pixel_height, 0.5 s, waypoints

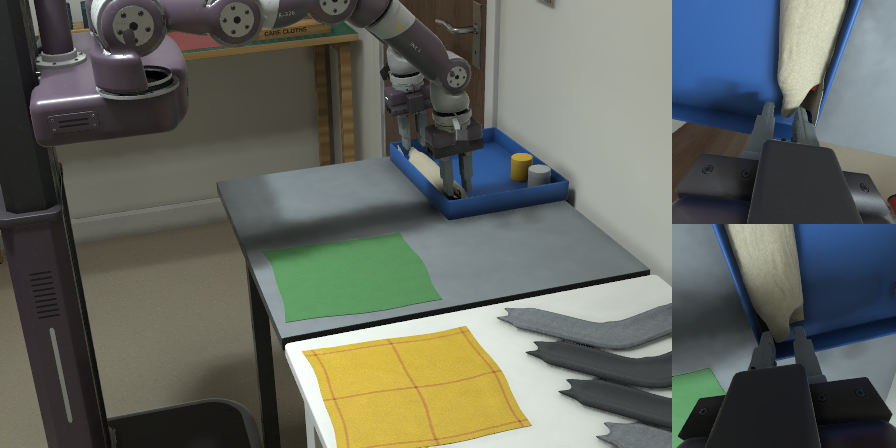R 195 712 1626, 8 100 3, 96 -9 26, 25. L 133 713 1869, 10 100 2, -96 10 -26, 25. Base. Camera 766, -2 43 90, 100 5 0

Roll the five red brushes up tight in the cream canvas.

R449168089500500500500 L406126088500500500500 B500500500
